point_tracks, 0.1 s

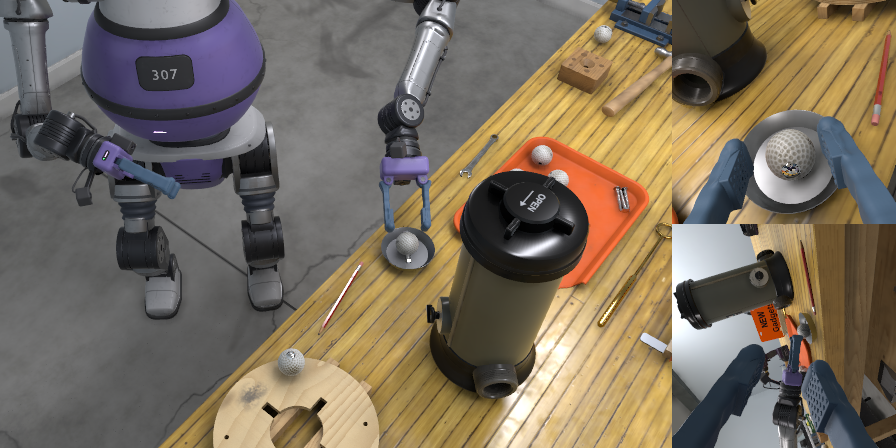R -293 -65 1245, 90 43 -4, -2 12 99, 30. L 131 -2 1317, 4 97 -23, -100 3 -6, 49. Camera 1059, 2 -65 -76
0: (104.5, 156.2, 1.250)
1: (162.9, 182.9, 1.221)
2: (169.2, 187.9, 1.270)
10: (402.6, 159.6, 1.345)
11: (387.8, 222.2, 1.315)
12: (425.2, 221.2, 1.319)

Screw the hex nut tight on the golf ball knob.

0: (104.6, 156.2, 1.250)
1: (163.0, 182.9, 1.221)
2: (169.2, 187.9, 1.270)
10: (403.2, 139.5, 1.334)
11: (388.3, 202.1, 1.304)
12: (426.0, 201.2, 1.308)
